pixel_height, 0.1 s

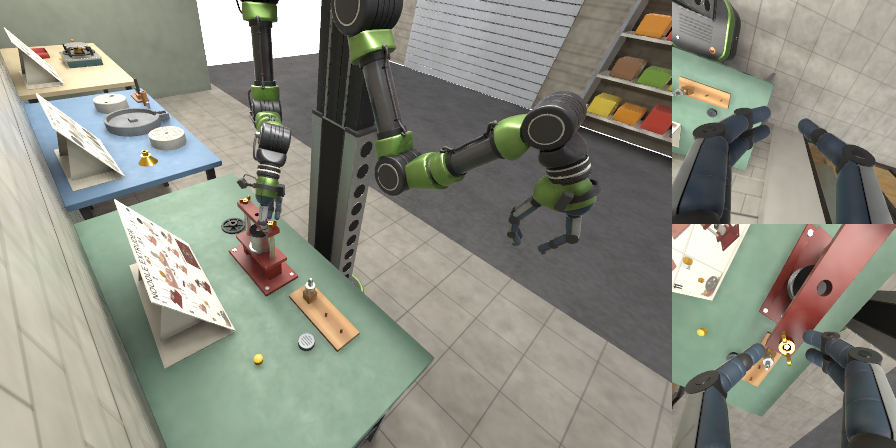R -140 600 685, 0 100 0, 17 1 99, 43, tips 0 -30 145, 12 29 146, -12 31 146. L 421 395 443, 0 100 0, 84 0 -54, 30, tips 0 24 146, 12 -23 147, -12 -23 147. Base. Camera 856, 6 65 75, 100 -9 0

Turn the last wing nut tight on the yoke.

R269220256500500500501t500499500i500501500m500499500 L530240461500500500501t500500500i500500500m500500500 B500500500
